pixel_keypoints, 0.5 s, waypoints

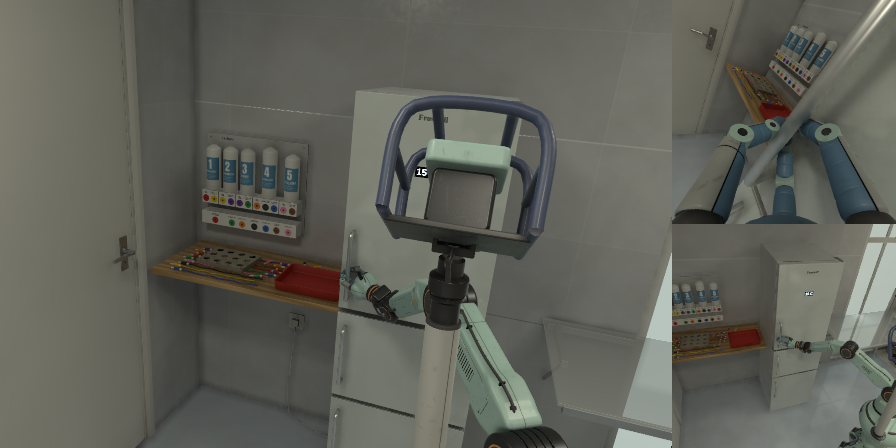R 30 174 1687, -58 -29 76, 81 -14 56, 0, tips 0 -5 146, 6 4 146, -5 4 147. Base. Camera 925, 7 -95 -31

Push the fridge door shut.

R530595501499579489517571511t500465501i529516501m470517499 B500500500
